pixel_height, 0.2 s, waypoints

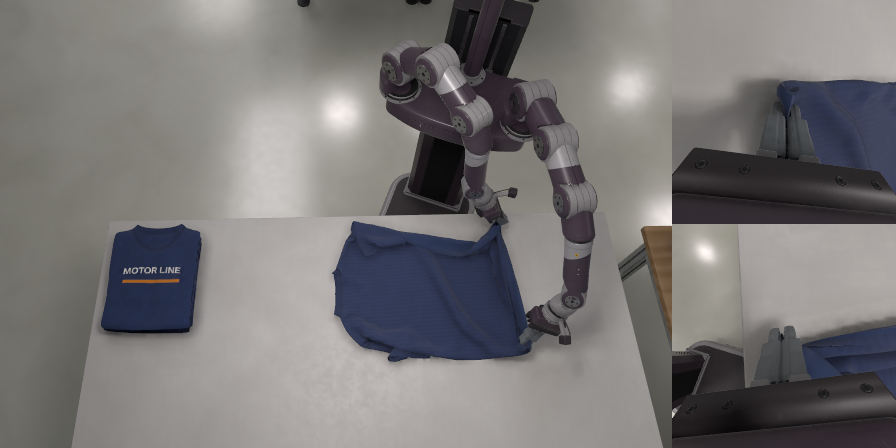R 536 1668 810, 59 80 -11, 8 -20 -98, 4. L 553 1665 410, -38 86 -35, -92 -33 20, 7. Base. Camera 1732, -1 90 43, 100 1 0

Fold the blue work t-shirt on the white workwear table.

R504222039504501497499 L528341043499498496497 B500500500
